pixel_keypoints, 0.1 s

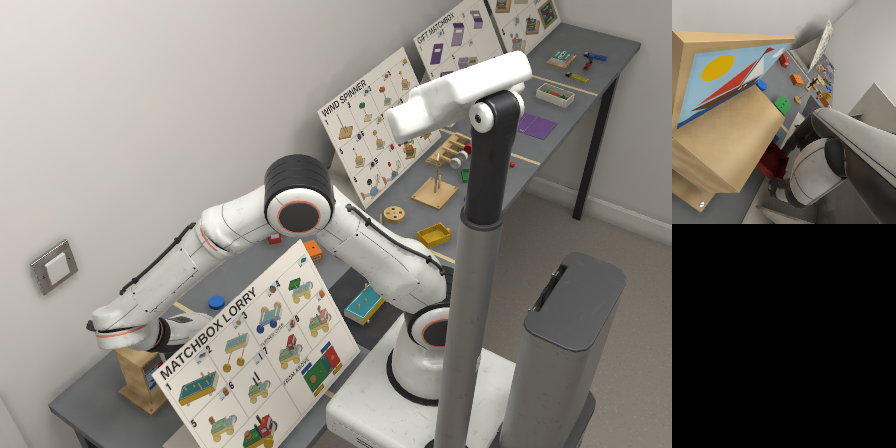R -277 306 1490, 17 82 55, 51 -55 66, 27, tips 21 34 177, 21 100 178, 9 63 92, -14 60 82, -31 58 74. Base. Camera 1279, -2 -75 -66

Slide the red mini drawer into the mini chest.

R348655502358726506368711499t500507499i501494499m500500500r500500499l501500500 B500500500
